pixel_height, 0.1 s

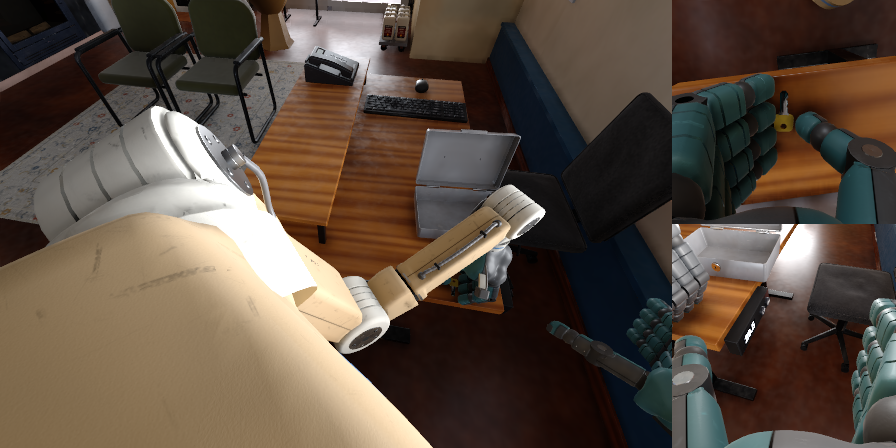R 536 560 168, -8 41 91, 100 1 8, 156, tips 0 -96 181, 43 93 184, 14 93 184, -14 93 184, -43 93 184. L 301 634 310, -1 100 0, -96 -1 29, 19, tips 0 26 181, 43 -19 183, 14 -19 183, -14 -19 183, -43 -19 183. Camera 661, 0 79 61, 100 0 0

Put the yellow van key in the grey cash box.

R607328101500500500500t500500500i500500500m500500500r500500500l500500500 L456280025500500499490t500495500i500505500m500505500r500505500l500505500
